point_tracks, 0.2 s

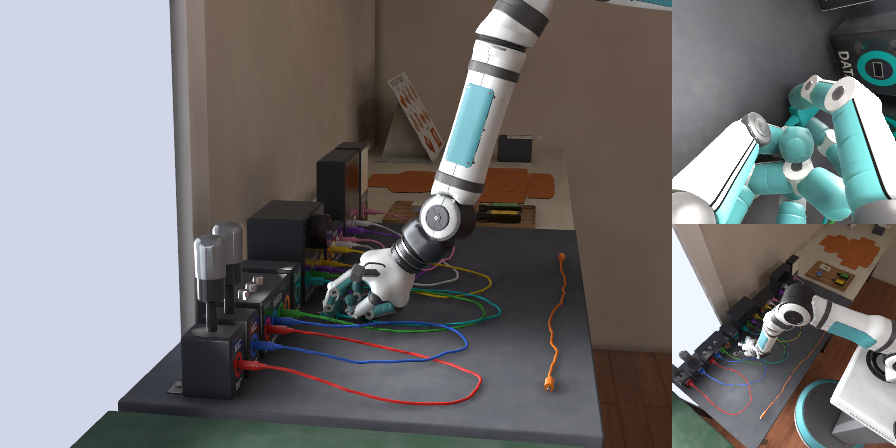R 12 154 1715, -64 65 41, 15 -41 90, 26, tips 0 19 118, 21 -9 146, 12 20 147, 17 -13 98, 23 8 76. Base. Camera 519, 0 -98 -21
0: (390.8, 271.1, 1.666)
1: (340.1, 324.7, 1.694)
2: (344.1, 310.7, 1.736)
3: (0.000, 0.019, 0.118)
4: (0.021, -0.009, 0.146)
5: (0.012, 0.020, 0.147)
6: (0.017, -0.013, 0.098)
7: (0.023, 0.008, 0.076)
base: (0.000, 0.000, 0.000)

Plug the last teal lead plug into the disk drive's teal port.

0: (391.5, 271.6, 1.666)
1: (341.4, 326.1, 1.693)
2: (345.5, 311.6, 1.737)
3: (0.000, 0.028, 0.100)
4: (0.013, 0.008, 0.139)
5: (0.017, 0.001, 0.139)
6: (0.012, -0.017, 0.094)
7: (0.020, 0.007, 0.094)
